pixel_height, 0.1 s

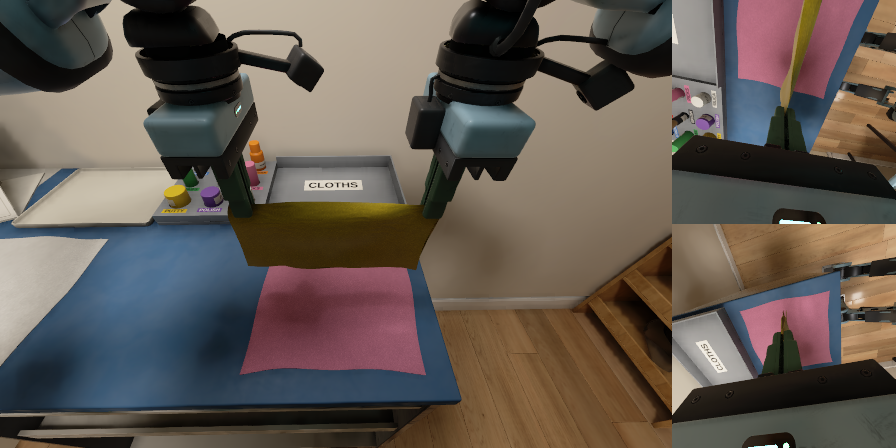R 111 192 223, 0 100 1, 0 1 -100, 2. L -108 193 226, 0 100 1, 0 1 -100, 2. Base. Head 0 45. Camera 388, 0 71 71, 100 0 0

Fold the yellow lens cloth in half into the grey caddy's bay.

R431204195500500500498 L241203195500500500498 B500491500
